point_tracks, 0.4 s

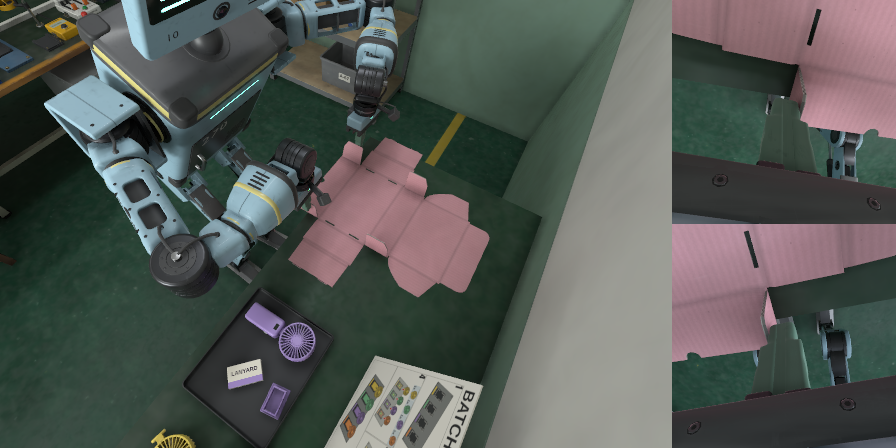R -81 -50 895, 3 44 90, -54 76 -36, 0. L 71 -249 1015, -7 58 81, -54 66 -52, 0. Base. Camera 1596, 2 -51 -86
0: (299.9, 180.0, 0.787)
1: (307.4, 201.9, 0.898)
2: (303.2, 207.3, 0.891)
10: (363.6, 109.4, 0.917)
11: (356.4, 144.5, 1.009)
12: (359.7, 141.0, 1.020)
base: (0.000, 0.000, 0.000)

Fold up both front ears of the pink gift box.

0: (308.6, 178.1, 0.834)
1: (316.6, 196.4, 0.948)
2: (312.7, 201.8, 0.942)
10: (354.4, 126.3, 0.931)
11: (346.6, 160.7, 1.018)
12: (349.9, 157.5, 1.030)
